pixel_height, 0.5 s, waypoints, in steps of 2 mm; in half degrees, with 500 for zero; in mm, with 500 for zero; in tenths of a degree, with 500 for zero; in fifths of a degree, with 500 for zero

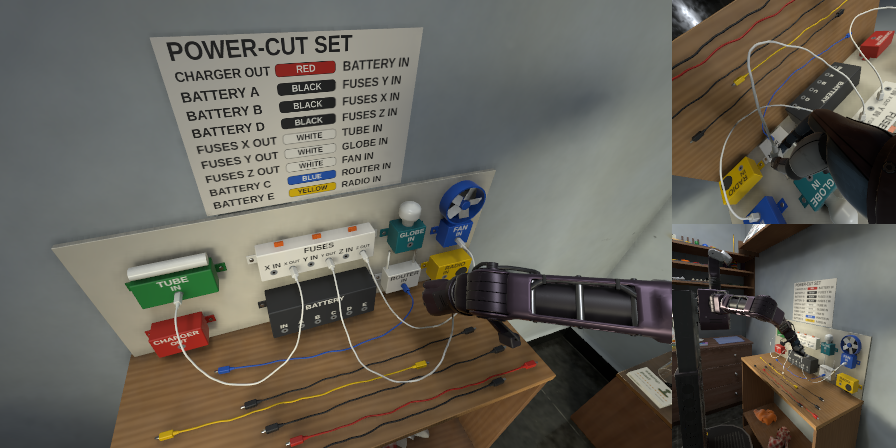R 229 498 402, 49 54 69, -81 58 12, 1, tips 13 31 104, 13 50 105, 6 38 52, -8 35 47, -18 35 43. Base. Head -8 38. Camera 1517, 0 61 79, 100 0 0

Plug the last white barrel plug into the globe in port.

R425265514488459482499t501512496i502488495m500500500r500499501l501500501 B500500499
